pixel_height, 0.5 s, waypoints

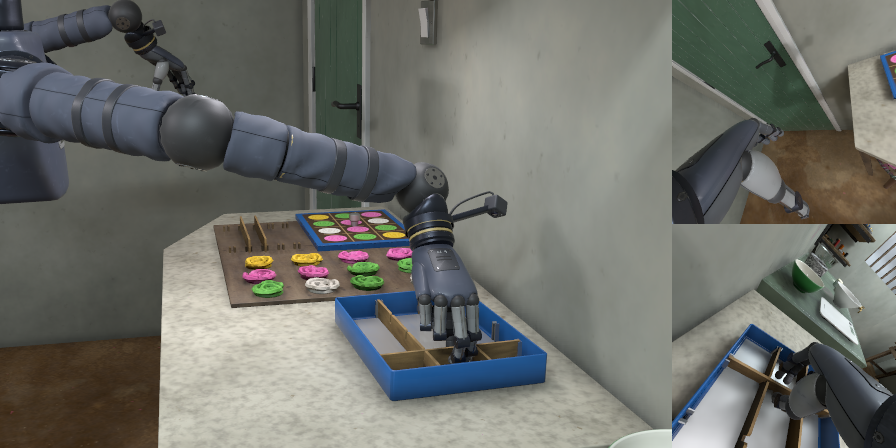R 155 408 962, 2 100 -2, 19 -2 -98, 18, tips 15 30 125, 24 64 126, 6 64 125, -10 41 64, -22 40 57. L -390 171 1908, 0 100 0, -68 0 -73, 96, tips 15 12 123, 21 -106 124, 4 -106 125, -13 -107 122, -28 -104 102. Base. Camera 436, 0 24 97, 100 0 0

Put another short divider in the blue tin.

R454330053500500500499t500500500i500499499m500500500r500499502l501499503 L171100265500501499500
